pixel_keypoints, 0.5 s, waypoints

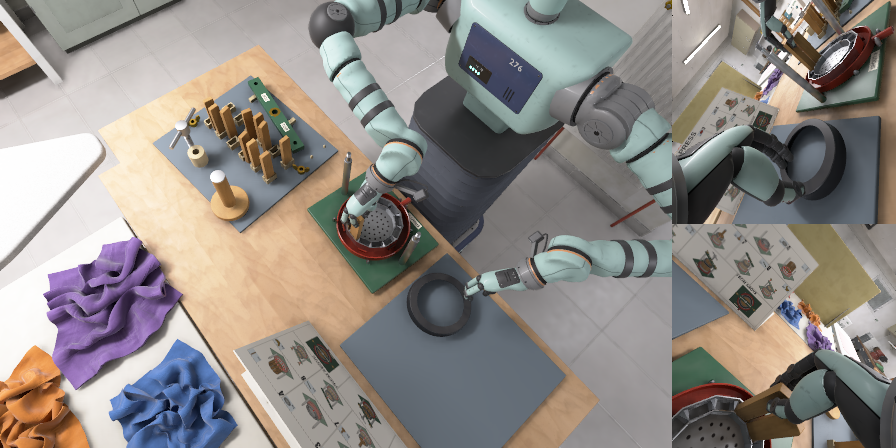R 48 -9 897, -3 39 92, -84 49 -24, 7, tips 13 28 105, 20 47 106, 6 48 105. L 314 153 884, -13 53 84, 98 -6 19, 26, tips 12 -20 105, 20 -59 105, 5 -58 105. Base. Camera 952, 4 -40 -92

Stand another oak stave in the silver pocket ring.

R524459514523492511516499513t502506498i499495498m500497498 L667567500651600501630603499t500500500i500500500m500500500 B500500500
